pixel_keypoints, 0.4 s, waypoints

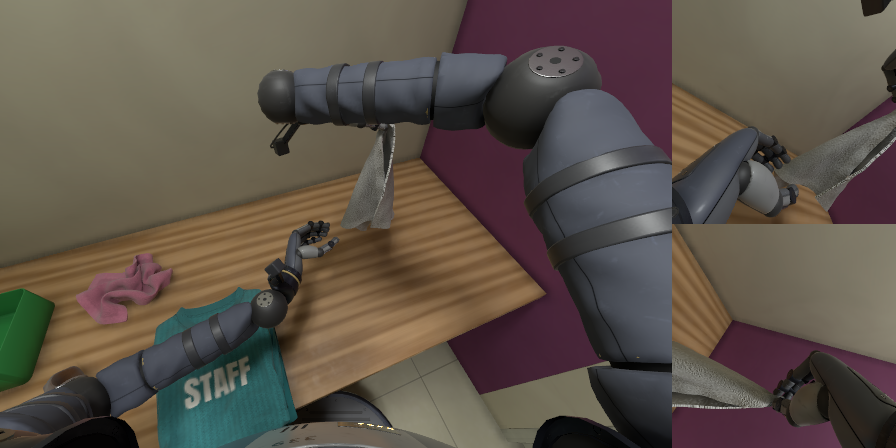R 91 -203 530, 88 30 36, 3 -81 59, 0, tips 16 39 125, 21 53 126, 5 51 126, -12 46 122, -28 49 109. L -17 24 644, 85 -31 42, 51 67 -54, 30, tips 14 -25 124, 21 -69 125, 4 -69 125, -12 -70 122, -28 -72 109. Base. Head 0 52. Camera 752, 0 -62 -78

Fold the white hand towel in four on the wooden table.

R491306501t505540477i498475488m500487493l500500500 L475545491523524502509502504t500501500i500500500m500500500r500500500l500500500 B500500500
